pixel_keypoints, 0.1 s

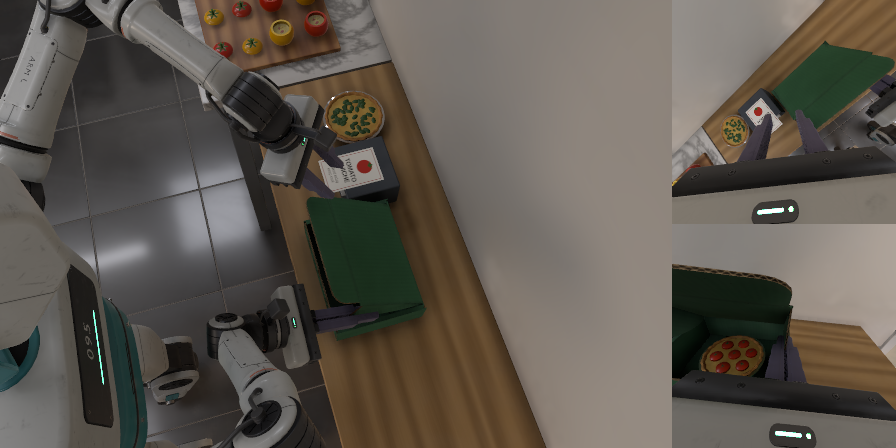R 59 158 1039, 89 -8 44, 25 91 -34, 2. L -10 -78 985, 38 31 87, -28 94 -21, 44. Base. Camera 1962, 0 -38 -92

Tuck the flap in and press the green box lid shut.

R470647501530624500534638502 L473404486489481489508420490
